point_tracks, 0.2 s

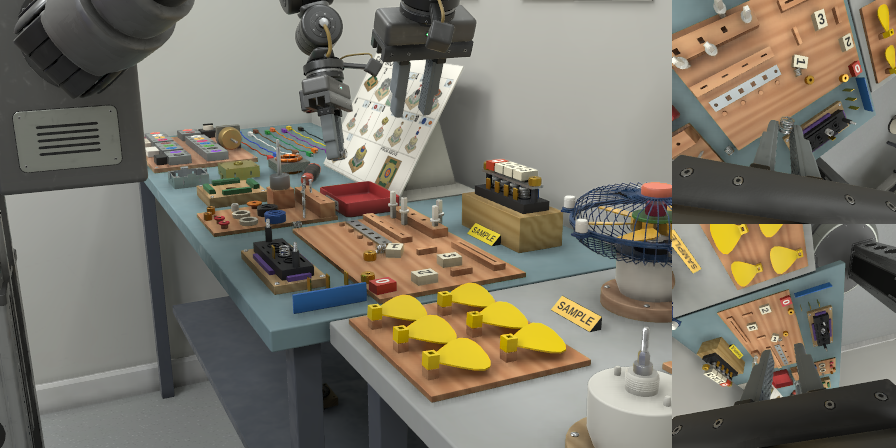R 94 -149 1000, -9 78 62, -95 12 -28, 27. L -1 -119 1347, 14 99 -5, -35 0 -94, 16. Base. Camera 1274, -3 -96 -28
0: (425.6, 12.7, 0.925)
1: (427.9, 102.1, 1.007)
2: (393.0, 104.9, 0.994)
10: (324.7, 81.5, 1.354)
11: (330.8, 150.8, 1.330)
12: (338.2, 152.6, 1.364)
base: (0.000, 0.000, 0.000)

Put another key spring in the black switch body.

0: (417.3, -2.6, 0.949)
1: (413.1, 74.3, 1.048)
2: (379.5, 76.5, 1.035)
10: (328.2, 79.1, 1.335)
11: (337.2, 147.3, 1.305)
12: (344.7, 148.6, 1.321)
